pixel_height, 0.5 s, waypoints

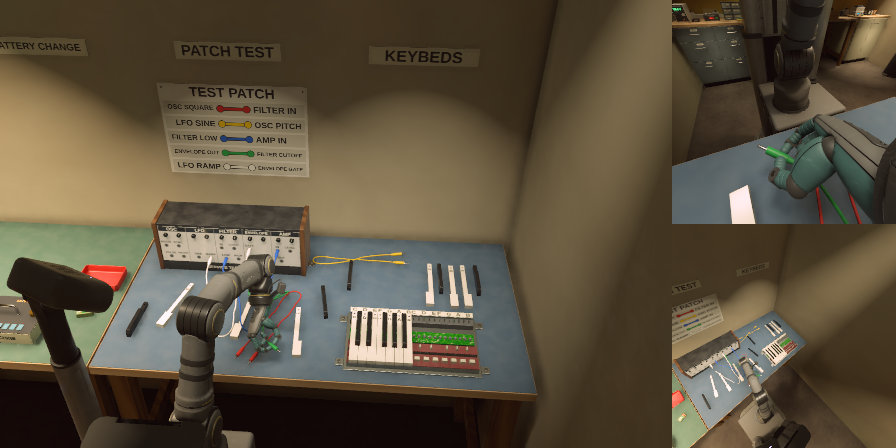R -164 1205 1130, 57 76 -32, -70 25 -67, 0, tips 15 30 89, 16 47 91, 5 38 52. Base. Camera 1244, 0 58 81, 100 0 0

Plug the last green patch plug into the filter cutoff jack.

R261335076537592478499t504524483i506478481m500500500 B500500500
